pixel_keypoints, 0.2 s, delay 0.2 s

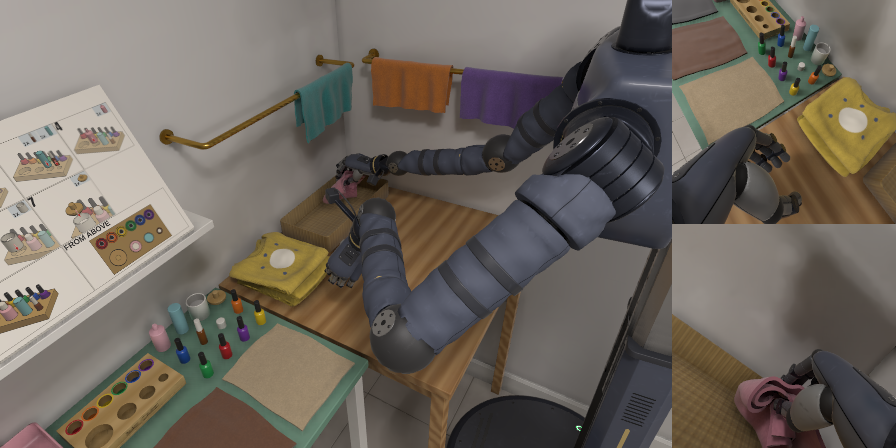R 25 -139 1528, -38 52 76, -73 -67 9, 6, tips 15 42 123, 20 63 127, 3 63 126, -12 54 120, -28 56 110. L 19 86 1098, 9 15 98, 63 -77 6, 40, tips 15 -19 124, 21 -74 125, 4 -75 126, -12 -75 122, -28 -77 109. Base. Camera 858, -8 -81 -58

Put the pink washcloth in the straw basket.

R528404495515443495512438494t506536478i499470487m502488495r500499499 L503547500516536500498570500t500500500m500500500r500500500l500500500 B500500500
